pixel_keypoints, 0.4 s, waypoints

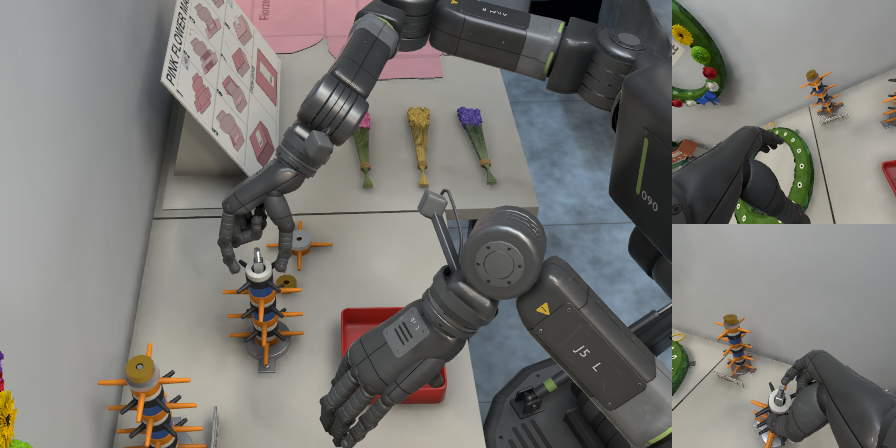R -105 51 1069, 2 96 27, -100 2 -2, 29, tips 15 15 125, 15 74 126, 6 45 64, -10 42 57, -22 41 52. L 49 179 849, 1 70 72, 93 -28 25, 96, tips 15 12 123, 21 -106 124, 4 -106 125, -13 -107 122, -28 -104 102. Camera 973, -1 -70 -72

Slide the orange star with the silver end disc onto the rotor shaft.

R424397510450532508401530511t500490500i500514500m500499509r500498506l501498505 L550651500596729500495784500
